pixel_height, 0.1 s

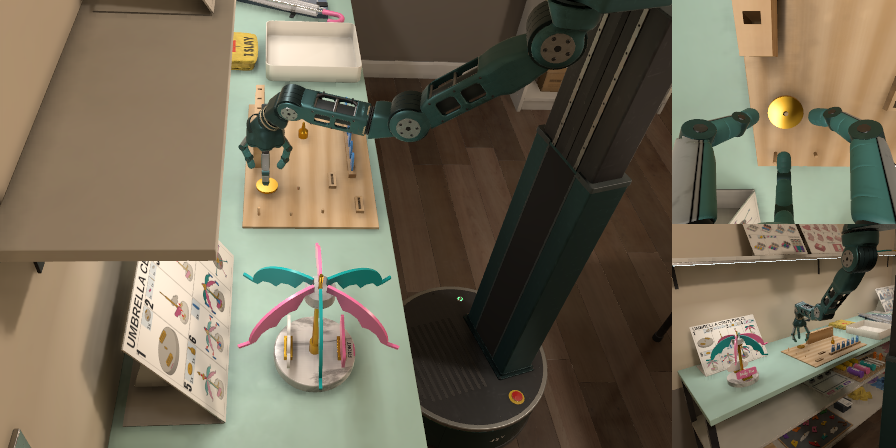R -97 1105 1234, 0 100 0, 90 0 -44, 65, tips 0 -41 153, 35 20 152, -35 20 152. Base. Camera 1183, 5 72 69, 100 -7 0

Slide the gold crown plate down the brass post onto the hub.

R265170072500500500499t500500500i499500500m501500500 B500500500
